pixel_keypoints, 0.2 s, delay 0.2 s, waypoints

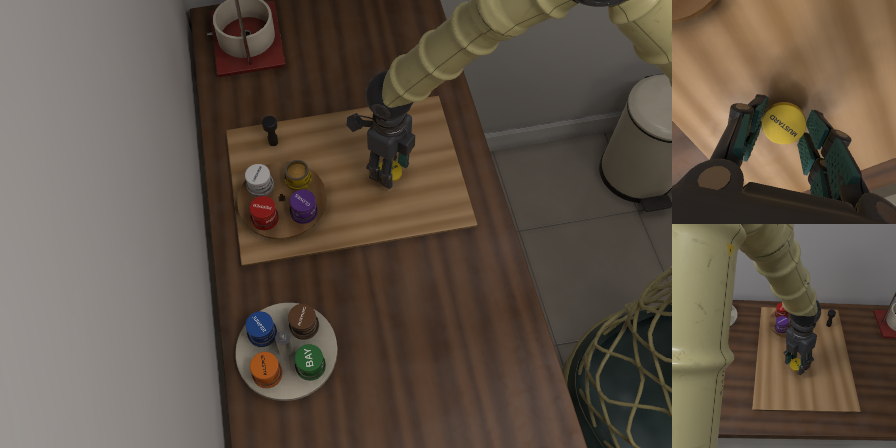R 109 -116 1547, 6 49 87, 58 -73 37, 49. Base. Camera 1341, -5 -50 -87

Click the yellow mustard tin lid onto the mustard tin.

R504345478500413482515386478 B501500500
